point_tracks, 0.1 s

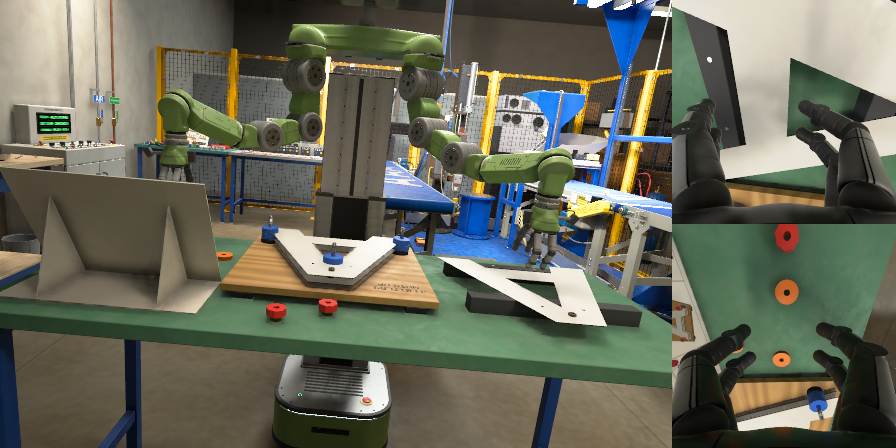R -455 -76 1267, -8 97 22, 2 -22 98, 72, tips 18 -44 147, 18 44 147, -18 44 147, -18 -44 146. L 523 97 1184, -9 95 31, -3 31 -95, 90, tips 18 23 146, 18 -83 143, -18 -84 142, -18 23 146. Base. Camera 402, 8 -97 -21
0: (175.3, 154.0, 1.241)
1: (169.1, 199.1, 1.222)
2: (181.1, 194.0, 1.312)
3: (0.018, -0.044, 0.147)
4: (0.018, 0.044, 0.147)
5: (-0.018, 0.044, 0.147)
6: (-0.018, -0.044, 0.146)
10: (542.1, 216.5, 1.146)
11: (540.1, 267.7, 1.132)
12: (524.1, 251.7, 1.236)
13: (0.018, 0.023, 0.146)
14: (0.018, -0.083, 0.143)
15: (-0.018, -0.084, 0.142)
16: (-0.018, 0.023, 0.146)
base: (0.000, 0.000, 0.000)

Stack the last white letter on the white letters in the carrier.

0: (161.9, 151.9, 1.246)
1: (154.9, 196.7, 1.226)
2: (168.4, 191.9, 1.317)
3: (0.018, -0.045, 0.147)
10: (542.1, 216.5, 1.146)
11: (540.0, 267.8, 1.131)
12: (524.0, 251.6, 1.236)
16: (-0.018, 0.022, 0.146)
